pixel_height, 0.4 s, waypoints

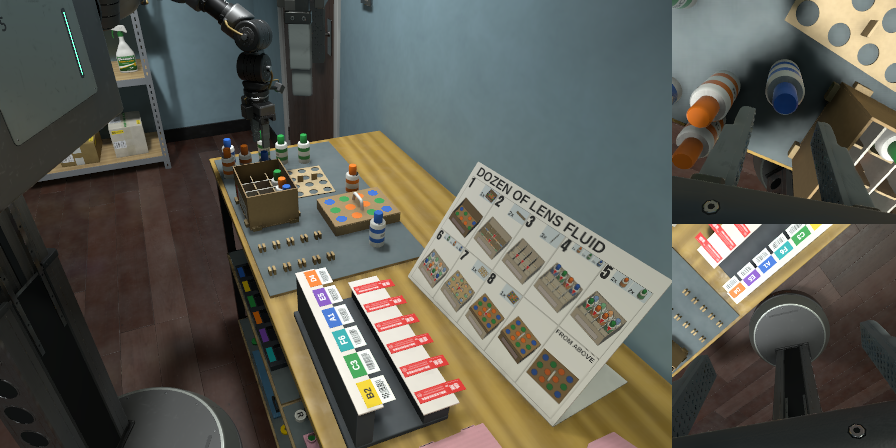R -29 167 555, 0 100 0, -9 0 -100, 110. L -212 588 1254, 0 100 0, 59 0 -81, 44. Base. Camera 730, 0 58 82, 100 -1 0

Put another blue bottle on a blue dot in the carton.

R310066562 L260140139501500500500 B500500500
